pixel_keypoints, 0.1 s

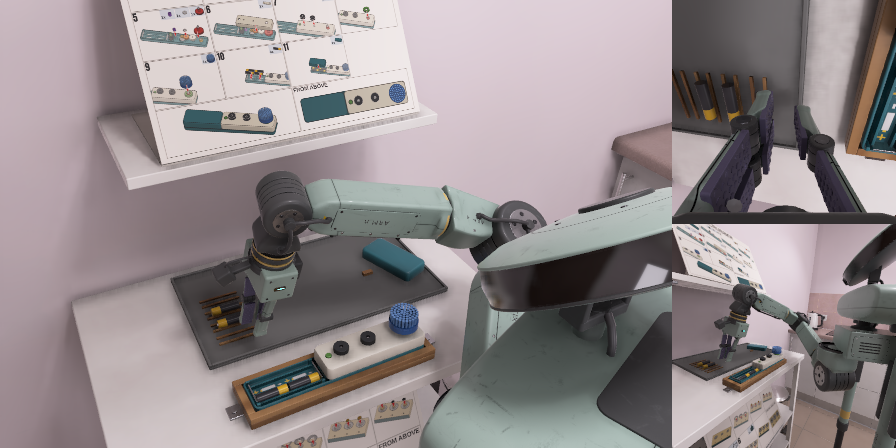R -125 153 1001, -22 73 64, 43 67 -61, 18. Base. Camera 1611, 1 -83 -55

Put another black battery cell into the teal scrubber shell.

R414555533400612534407638537 B500500500
